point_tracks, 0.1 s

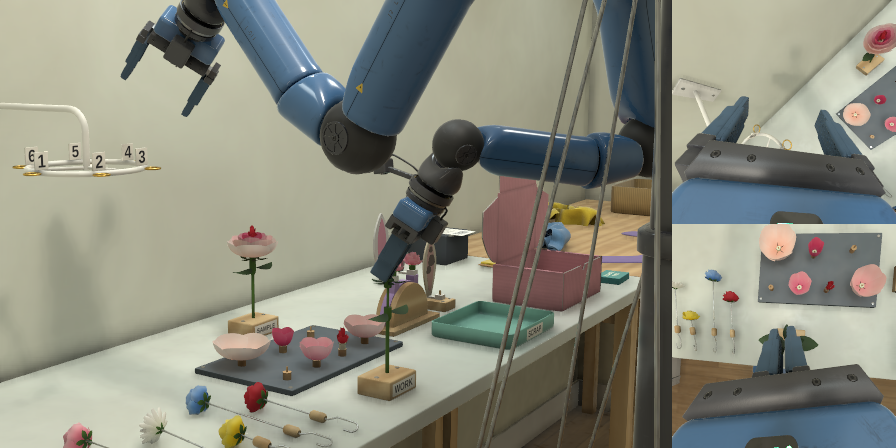R 73 69 1554, -47 82 32, 36 -15 92, 11. L -267 -206 1542, -51 64 58, 84 51 18, 94. Base. Camera 1296, 0 -99 -16
0: (422.0, 203.1, 1.516)
1: (379.8, 270.5, 1.540)
2: (386.2, 266.6, 1.568)
10: (192.5, 27.6, 1.473)
11: (191.1, 106.9, 1.552)
12: (125.3, 66.6, 1.532)
base: (0.000, 0.000, 0.000)

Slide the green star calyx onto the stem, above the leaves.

0: (421.8, 210.0, 1.518)
1: (379.7, 277.1, 1.542)
2: (386.0, 273.2, 1.570)
10: (192.4, 27.6, 1.473)
11: (191.1, 106.9, 1.552)
12: (125.3, 66.6, 1.532)
